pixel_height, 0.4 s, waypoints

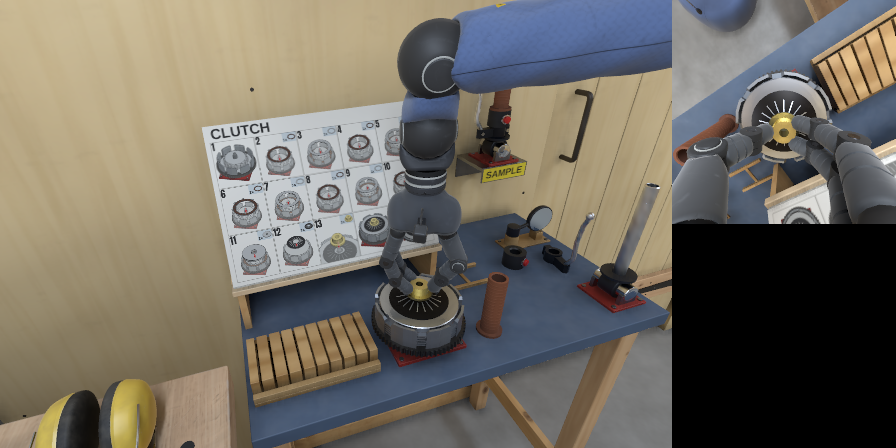R 119 413 512, 1 100 1, -95 0 32, 21, tips 0 -25 176, 15 19 178, -15 18 177. Base. Camera 535, -3 50 87, 100 6 0

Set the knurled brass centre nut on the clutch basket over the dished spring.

R419281120501588500485t500511497i500488495m500493497 B500500500
